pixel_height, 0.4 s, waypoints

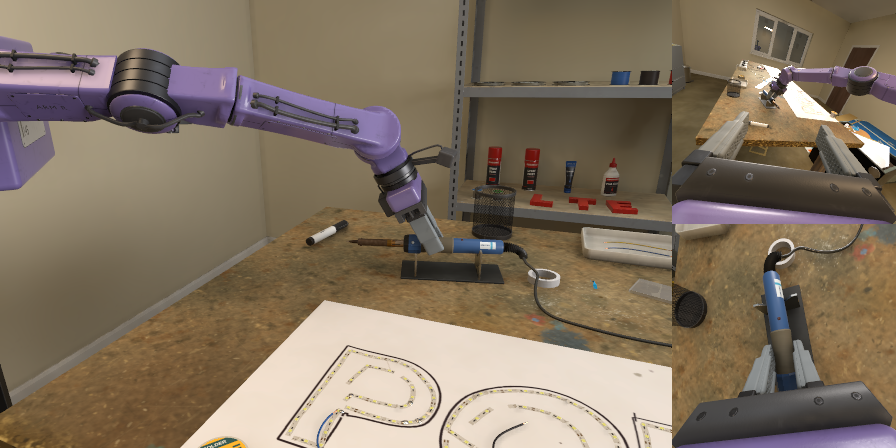R 160 291 758, 48 88 4, -17 14 -97, 28. L -332 110 1105, 76 7 -65, -64 -9 -76, 94. Camera 351, -1 32 95, 100 2 0

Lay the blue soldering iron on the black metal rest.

R432242055500500500490 L192117240
